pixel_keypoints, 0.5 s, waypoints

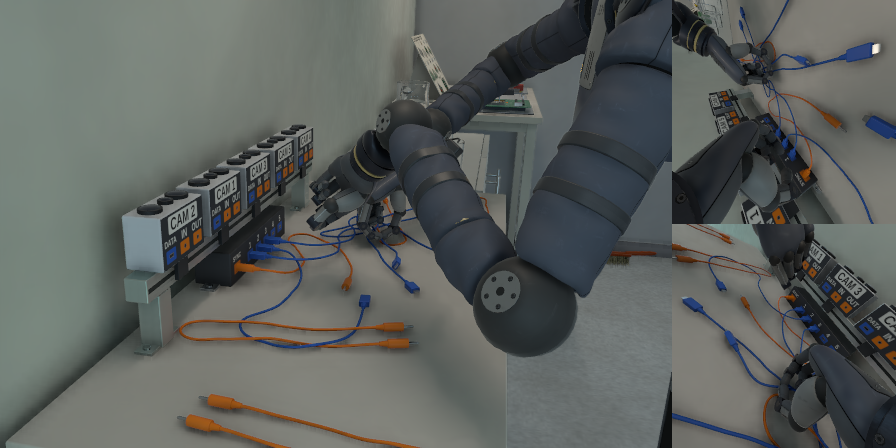R 76 30 1168, -2 98 21, -91 7 -41, 0, tips 17 39 108, 19 51 109, 6 45 64, -10 42 57, -22 41 52. L -38 7 973, -77 62 13, -15 3 -99, 12, tips 18 -28 106, 18 -66 108, 6 -44 74, -10 -40 66, -21 -39 60. Base. Camera 397, 1 -95 -31

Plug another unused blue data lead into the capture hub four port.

R548425501553525502541527498t500495499i499508499m500501504r500500502l501498503 L537429500472506498476505502t500500500i500500500m499500500r500500500l500500500 B500500500
